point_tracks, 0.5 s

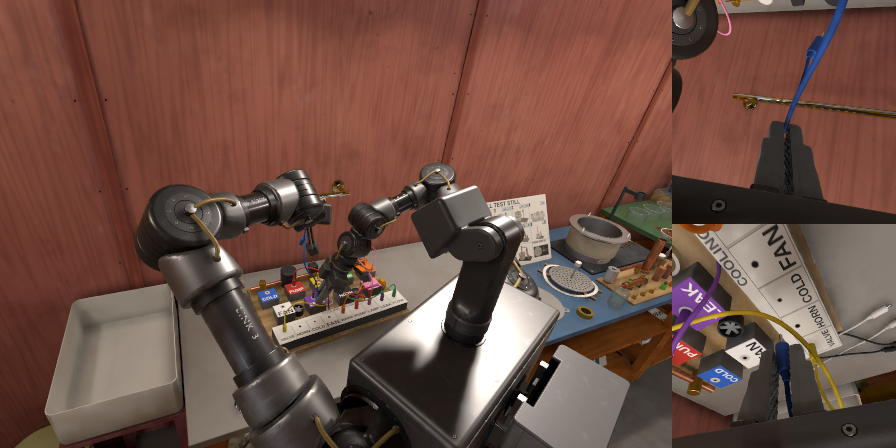R -50 221 1126, -49 79 38, 20 52 -83, 11. L -69 -22 984, -2 3 100, -100 -7 -2, 3. Camera 922, 7 -86 -51
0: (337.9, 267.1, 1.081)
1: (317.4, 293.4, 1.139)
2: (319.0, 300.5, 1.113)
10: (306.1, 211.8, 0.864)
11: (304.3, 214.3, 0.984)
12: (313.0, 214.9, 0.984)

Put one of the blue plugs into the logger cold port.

0: (336.8, 279.8, 1.104)
1: (317.1, 306.1, 1.158)
2: (318.1, 310.8, 1.141)
10: (305.8, 224.7, 0.881)
11: (304.6, 225.7, 1.001)
12: (312.1, 226.2, 1.001)
